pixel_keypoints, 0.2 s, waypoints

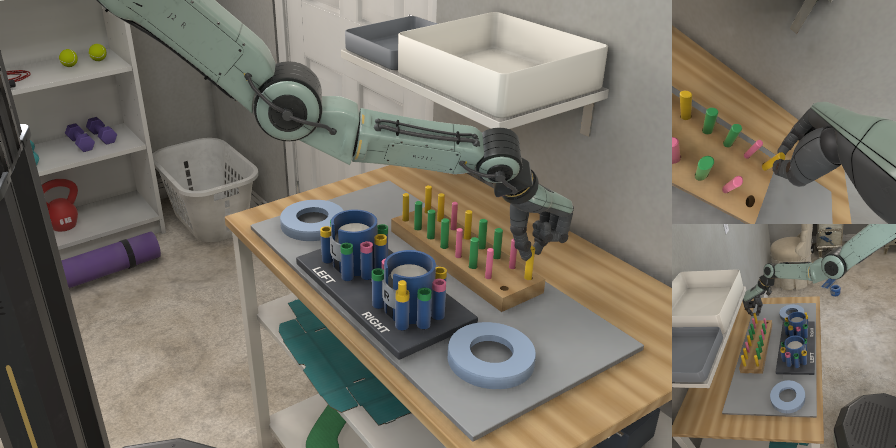R 360 46 1375, 3 86 51, 86 -29 43, 0, tips 20 43 148, 22 71 150, 8 53 84, -13 48 75. Base. Camera 857, -4 -86 -51

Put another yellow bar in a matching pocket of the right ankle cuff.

R701428489690519489698514489t501510497i501489497m500500496r500500497 B500500500
